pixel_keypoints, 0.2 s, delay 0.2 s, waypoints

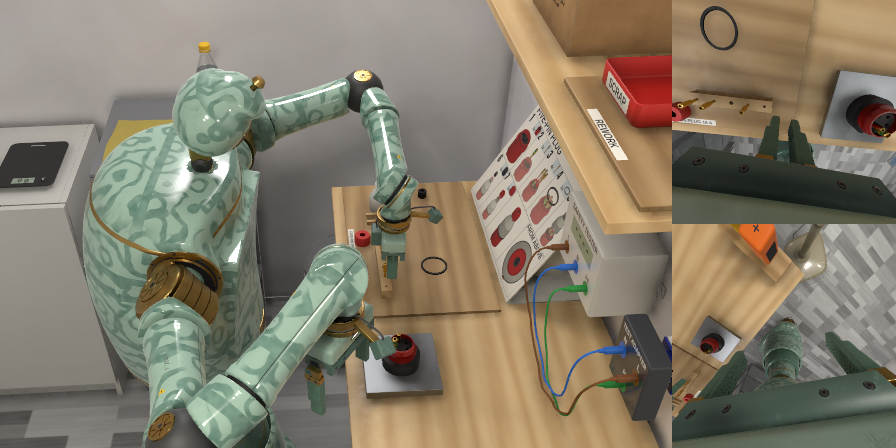R 8 230 1157, 2 78 63, -55 53 -64, 110. L 118 96 1632, 1 78 63, -6 63 -78, 14. Base. Camera 1216, -2 -78 -63

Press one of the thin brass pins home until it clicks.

R503644500527687500480773500 L562538452561614454557597454 B500500500
